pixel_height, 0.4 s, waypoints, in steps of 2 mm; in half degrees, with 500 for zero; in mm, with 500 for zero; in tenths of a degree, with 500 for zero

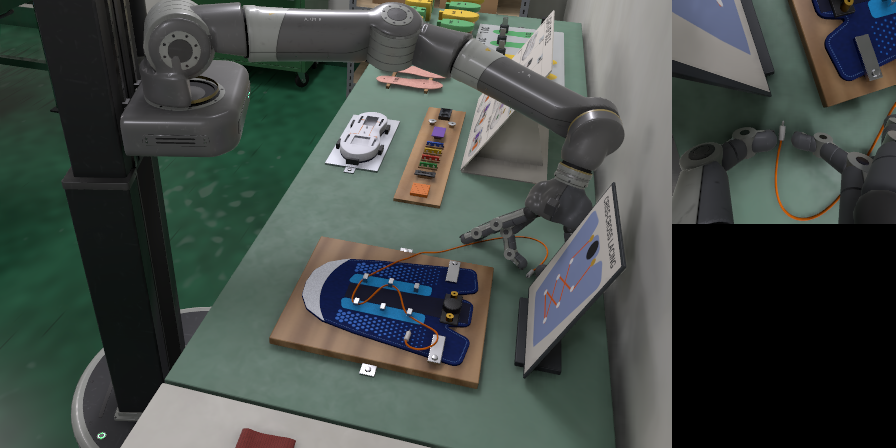R 373 760 959, -30 91 -29, -80 -8 59, 17, tips 0 -21 157, 30 125 157, 0 19 160, -30 125 157. Base. Camera 1566, 1 57 82, 100 -2 0

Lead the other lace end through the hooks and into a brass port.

R529271402500500501492t500504501i500500500m500495500r500500500 B500500500
